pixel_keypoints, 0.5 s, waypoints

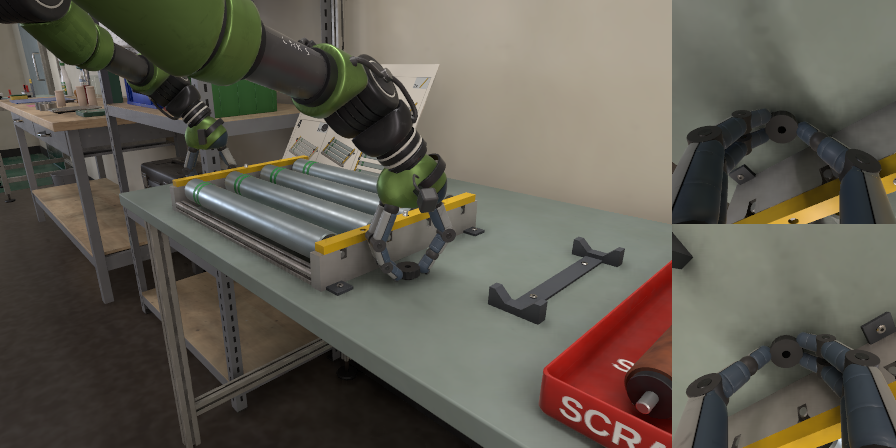R 100 56 643, 2 94 34, -98 8 -17, 25, tips 0 -21 144, 12 21 146, -12 22 146. L -278 -85 1064, 3 94 34, 100 -3 0, 25, tips 0 21 145, 12 -21 146, -12 -22 146. Base. Camera 1111, -3 -94 -34

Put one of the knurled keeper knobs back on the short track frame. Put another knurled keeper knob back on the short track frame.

R574411490582540489562543493t500529486i500474489m500473489 L369351494383431494370431494t500471486i500523491m500524491 B500500500
